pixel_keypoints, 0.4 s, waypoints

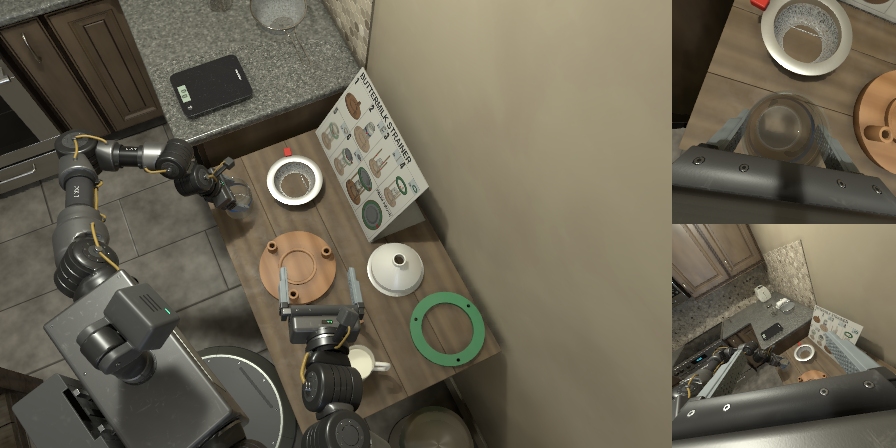R -32 91 986, -12 -76 63, 98 2 22, 110. L -292 -86 1665, 40 13 91, 48 81 -33, 88. Base. Camera 1592, 3 -39 -92

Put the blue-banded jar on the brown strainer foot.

R489667500 L375440488407471490393431488 B500500500
